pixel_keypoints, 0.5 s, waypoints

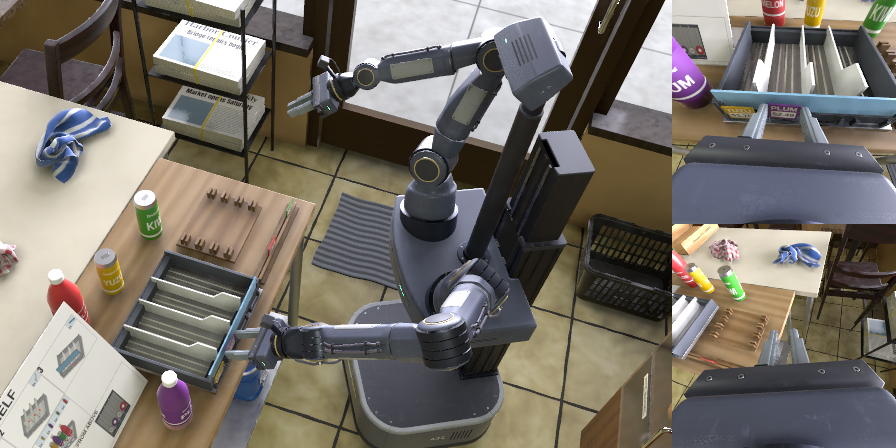R -111 -298 1879, -86 33 38, -3 -79 62, 16. L -231 278 1669, -86 11 51, 30 -70 65, 47. Base. Camera 2383, 8 -61 -79

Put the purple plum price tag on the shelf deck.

R496300500457335500457321500 L441683502404667502394699506 B500500500
